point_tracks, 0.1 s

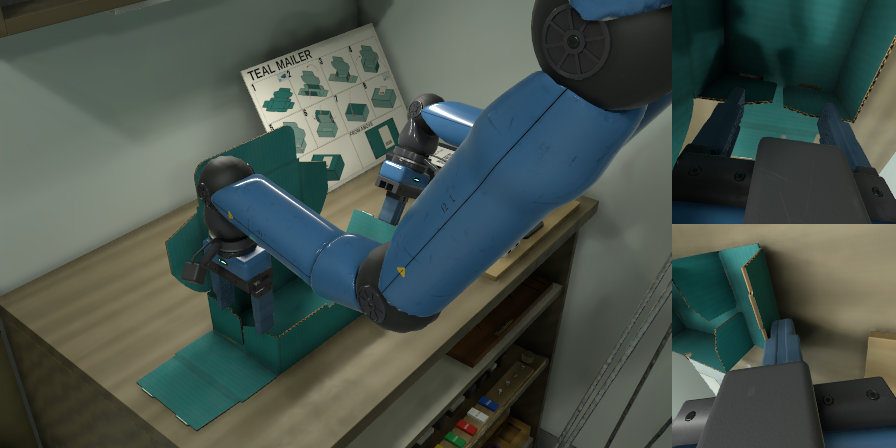R 88 12 1331, -34 93 13, 58 10 80, 0. L -137 130 1099, 4 82 57, 74 36 -57, 76. Base. Camera 774, -1 -85 -53
0: (406.7, 167.9, 1.316)
1: (380.4, 229.3, 1.323)
2: (386.2, 230.3, 1.339)
10: (234.8, 245.4, 1.031)
11: (265.7, 323.7, 1.071)
12: (223.2, 296.3, 1.126)
base: (0.000, 0.000, 0.000)

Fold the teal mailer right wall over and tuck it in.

0: (401.4, 177.8, 1.318)
1: (374.8, 238.9, 1.325)
2: (380.6, 239.9, 1.341)
10: (235.0, 255.7, 1.037)
11: (266.6, 333.5, 1.076)
12: (223.6, 305.9, 1.132)
